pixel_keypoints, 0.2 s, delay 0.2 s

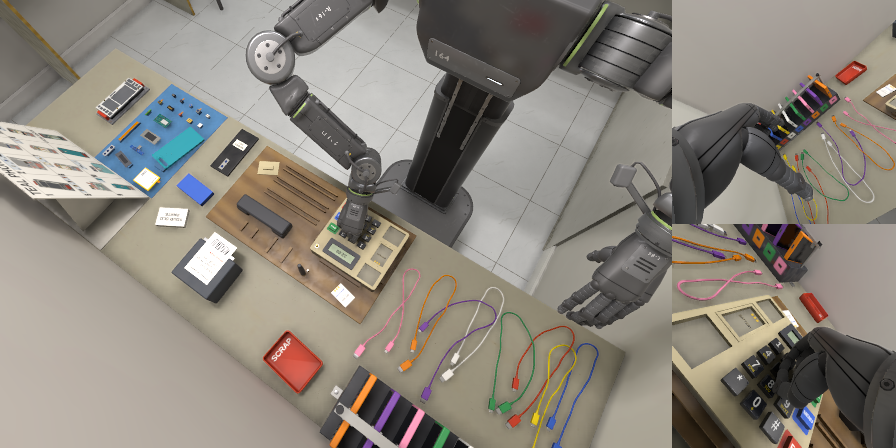R 54 23 923, 3 37 93, -34 88 -33, 0, tips 14 33 89, 16 41 90, 6 37 55, -8 36 48, -19 35 44. L 363 88 524, 3 36 93, 58 -77 27, 81, tips 13 10 103, 18 -89 104, 3 -90 105, -11 -90 102, -24 -88 86. Base. Camera 1738, -3 -36 -93

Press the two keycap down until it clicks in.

R515498495516517496513527496t501505499i501497499m500500500r500500500l500500500 L805556498 B500500500
